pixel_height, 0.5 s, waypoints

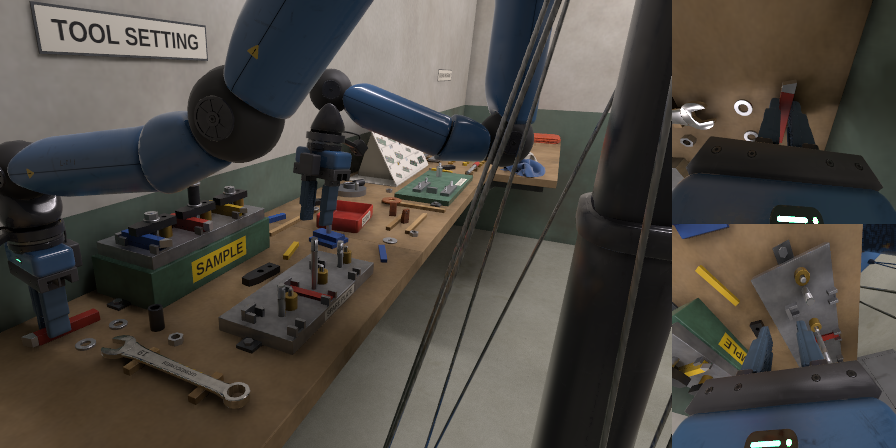R -30 256 773, -10 99 -12, 79 0 -62, 36. L -396 353 550, 0 100 0, -81 0 58, 16. Base. Camera 375, 1 33 94, 100 -3 0

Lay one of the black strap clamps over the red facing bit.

R266243069514491489500 L053323021501500499493 B500501500
